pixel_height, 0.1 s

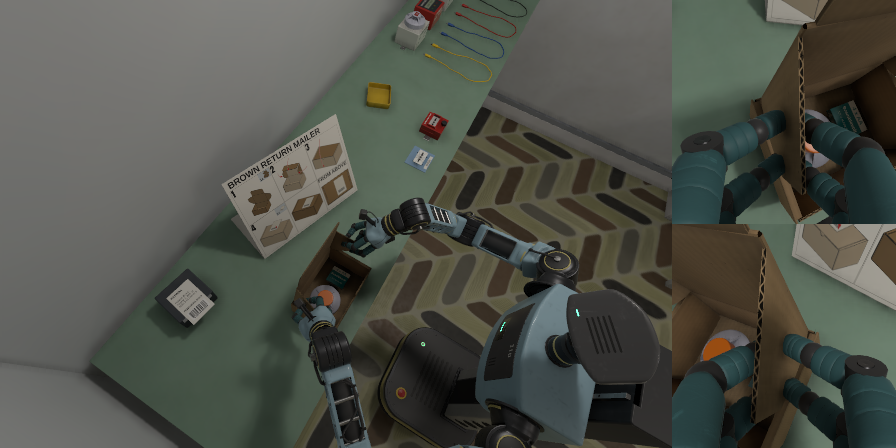R 112 936 413, -69 72 -10, 9 22 97, 0, tips 19 -6 131, 19 6 129, -19 5 129, -19 -7 131. L 2 927 223, -22 79 58, 78 -22 59, 0, tips 19 7 131, 19 -5 129, -19 -5 129, -19 7 131. Base. Camera 1094, 7 89 45, 100 -8 0

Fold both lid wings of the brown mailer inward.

R349250147497519520500t500528481i500465473m500465474r500536471 L315307157518479507500t500473482i500533475m500535473r500463471 B500500500
